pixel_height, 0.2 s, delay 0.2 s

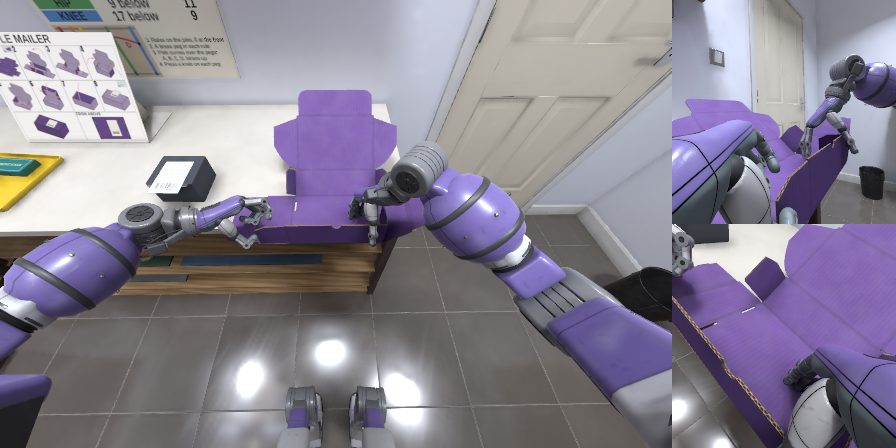R 64 458 299, -8 95 -31, -38 26 89, 91, tips 16 -5 125, 21 101 125, 4 102 125, -13 102 122. L -163 438 280, 73 68 -11, -55 48 -69, 26, tips 16 -18 106, 16 -75 107, 6 -44 74, -10 -40 66. Base. Head 0 56. Camera 491, 0 83 56, 100 0 0

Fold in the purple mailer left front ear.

R362230023495500499496t499502500i500500500m499495502r500500500 L283213053511522509501t500500500i500500500m500500500r500500499 B500500500
